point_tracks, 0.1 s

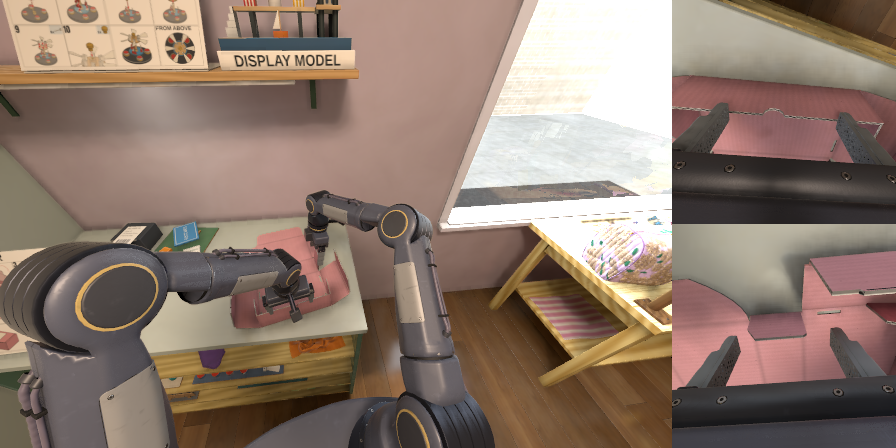R -74 107 846, -10 79 61, 33 61 -72, 92. L -136 242 679, -6 64 76, -95 21 -25, 110. Base. Head -18 40. Camera 708, 0 -77 -64
0: (317.0, 226.8, 0.772)
1: (311.7, 241.6, 0.886)
2: (319.6, 262.3, 0.805)
10: (285.8, 286.1, 0.587)
11: (268.3, 309.5, 0.663)
12: (311.0, 296.7, 0.695)
base: (0.000, 0.000, 0.000)
head: (-0.308, 0.699)

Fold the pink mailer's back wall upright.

0: (317.7, 234.2, 0.792)
1: (312.4, 247.6, 0.906)
2: (320.2, 268.5, 0.825)
10: (286.2, 289.4, 0.598)
11: (269.0, 312.4, 0.673)
12: (311.0, 299.7, 0.706)
